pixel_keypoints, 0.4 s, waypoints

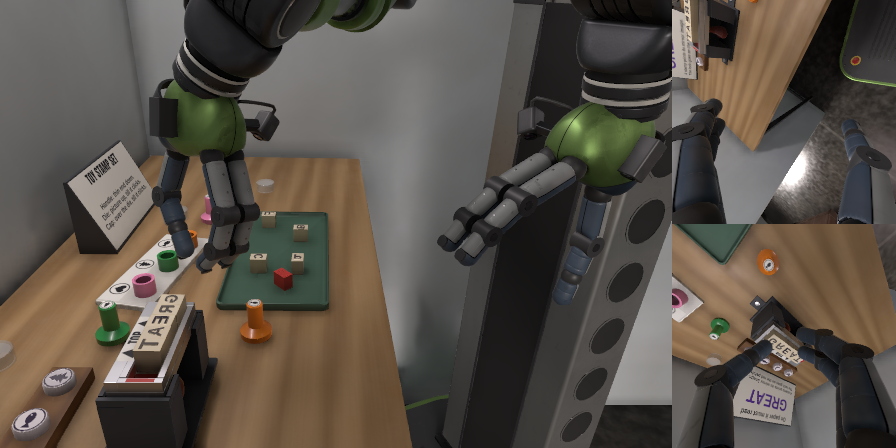R -126 22 454, -7 97 22, 80 18 -58, 27, tips 0 -22 145, 12 22 146, -12 22 146. L 155 37 414, -49 85 20, 78 33 54, 126, tips 0 75 145, 12 -74 147, -12 -74 147. Base. Camera 370, 2 -90 -44

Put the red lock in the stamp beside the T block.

R448315735419463725436479710t500498501i500501500m500500500 L766376501 B500500500
